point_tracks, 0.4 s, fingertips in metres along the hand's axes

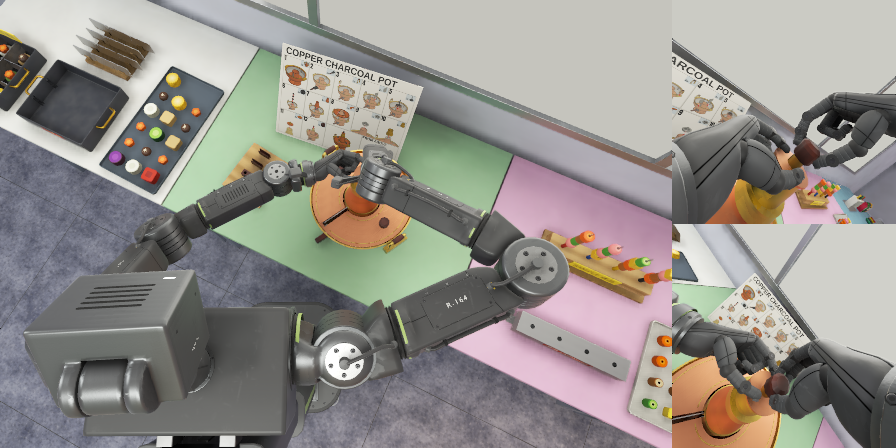R 74 -125 928, 0 27 96, 10 -96 27, 18, tips 11 23 104, 20 56 105, 5 53 105, -8 33 49, -18 33 44. L 62 -122 960, 90 42 -7, -43 87 -23, 14, tips 18 -21 104, 16 -60 106, 5 -37 62, -8 -34 55, -17 -33 49. Base. Camera 1228, 0 -26 -96
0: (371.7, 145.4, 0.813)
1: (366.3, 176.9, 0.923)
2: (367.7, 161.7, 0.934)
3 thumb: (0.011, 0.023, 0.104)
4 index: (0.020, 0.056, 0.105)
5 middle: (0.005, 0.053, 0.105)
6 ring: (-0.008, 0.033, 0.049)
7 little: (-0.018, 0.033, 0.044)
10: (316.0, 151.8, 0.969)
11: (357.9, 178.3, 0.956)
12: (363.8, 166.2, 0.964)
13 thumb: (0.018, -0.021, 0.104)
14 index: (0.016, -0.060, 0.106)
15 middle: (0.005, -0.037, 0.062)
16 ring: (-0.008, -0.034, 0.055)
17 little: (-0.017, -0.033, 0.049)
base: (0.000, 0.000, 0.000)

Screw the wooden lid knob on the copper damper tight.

0: (371.4, 144.8, 0.813)
1: (365.1, 172.5, 0.926)
2: (368.8, 163.7, 0.932)
3 thumb: (0.015, 0.035, 0.101)
4 index: (0.019, 0.050, 0.103)
5 middle: (0.005, 0.049, 0.103)
6 ring: (-0.008, 0.034, 0.049)
7 little: (-0.018, 0.034, 0.044)
10: (316.1, 152.8, 0.976)
11: (357.6, 179.6, 0.964)
12: (363.7, 167.1, 0.972)
13 thumb: (0.013, -0.020, 0.105)
14 index: (0.012, -0.060, 0.105)
15 middle: (0.005, -0.037, 0.061)
16 ring: (-0.008, -0.034, 0.054)
17 little: (-0.018, -0.033, 0.048)
